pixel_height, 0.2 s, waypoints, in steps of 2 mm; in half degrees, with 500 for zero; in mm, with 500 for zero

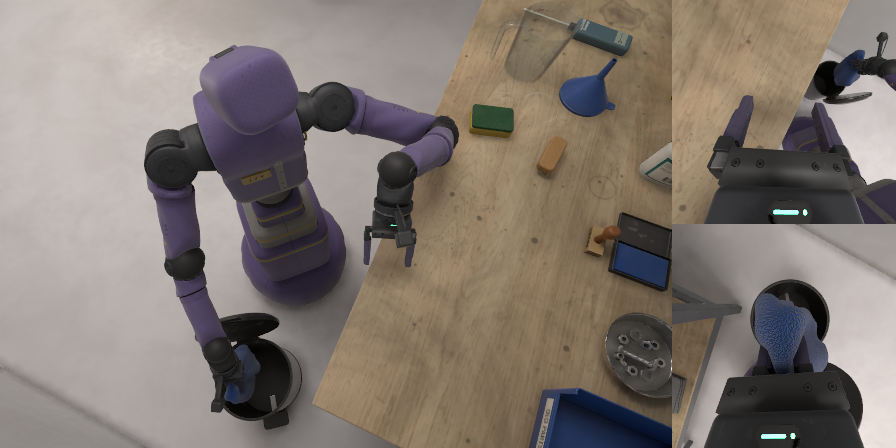R -275 1143 -13, 8 88 -48, -99 0 -15, 16. L 91 744 218, -4 74 -67, -100 0 7, 68. Camera 1723, -1 93 36, 100 1 0

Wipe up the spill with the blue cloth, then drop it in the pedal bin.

R235386290499501500540 L387258489
